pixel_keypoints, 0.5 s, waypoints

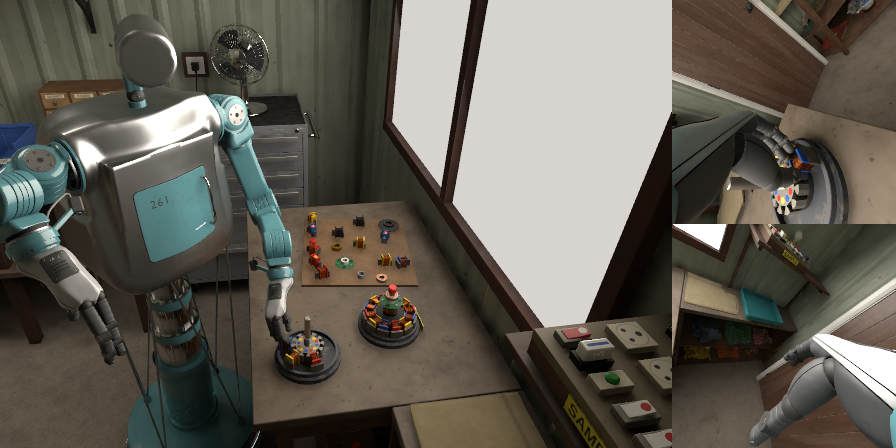R -356 158 709, -2 84 54, 79 35 -51, 96, tips 15 -12 123, 21 106 124, 4 106 125. L -125 272 1210, 27 84 47, 16 -52 84, 23, tips 15 -28 125, 24 -66 126, 7 -65 126. Base. Camera 960, 2 -84 -54

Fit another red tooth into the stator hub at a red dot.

R236562500 L445564544457602557457626549t500508500i500492500m500491500 B500500500
